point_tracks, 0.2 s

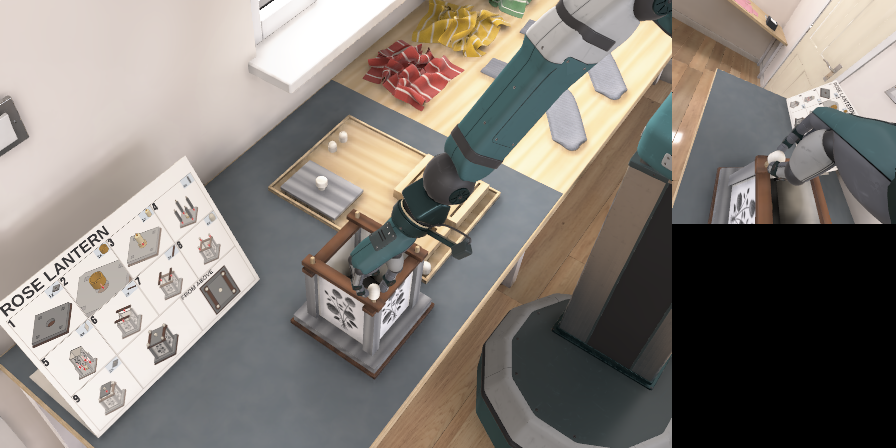R 61 104 1169, 1 64 77, -95 23 -19, 7, tips 15 31 124, 16 62 125, 7 45 63. Base. Camera 1197, -1 -64 -77
0: (375.5, 241.6, 1.077)
1: (380.7, 285.2, 1.172)
2: (364.7, 289.5, 1.167)
3: (0.015, 0.031, 0.124)
4: (0.016, 0.062, 0.125)
5: (0.007, 0.045, 0.063)
base: (0.000, 0.000, 0.000)

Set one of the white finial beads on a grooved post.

0: (374.7, 242.0, 1.076)
1: (378.5, 285.6, 1.171)
2: (366.8, 288.9, 1.167)
3: (0.016, 0.041, 0.122)
4: (0.017, 0.052, 0.122)
